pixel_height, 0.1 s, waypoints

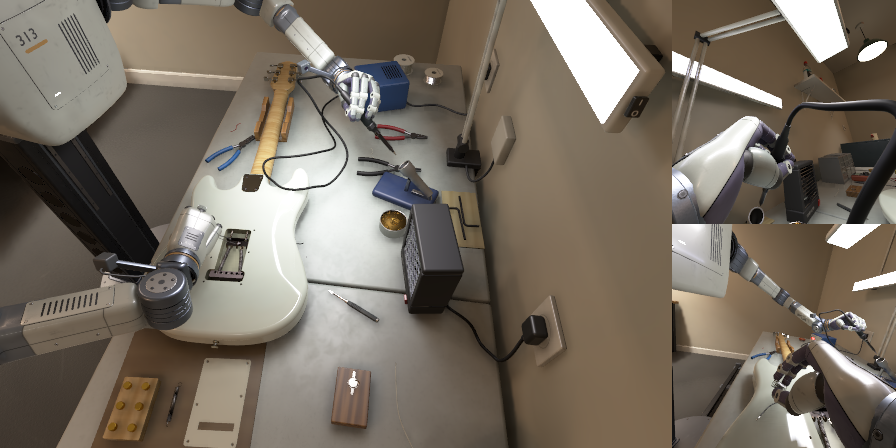R -295 607 466, -31 72 62, 37 -50 78, 9, tips 16 34 124, 24 57 126, 6 57 125, -10 43 55, -22 42 51. L 39 508 690, 2 31 -95, -44 86 26, 0, tips 16 -41 122, 22 -48 124, 7 -45 122, -13 -57 120, -28 -47 108. Base. Camera 716, 0 79 61, 100 0 0

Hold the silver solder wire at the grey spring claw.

R189224109500501500491t501511497i499495498m500494498r500500500l501500500 L355115206501500500500t502464480i496526484m498507495r501506497l500502499 B500500500
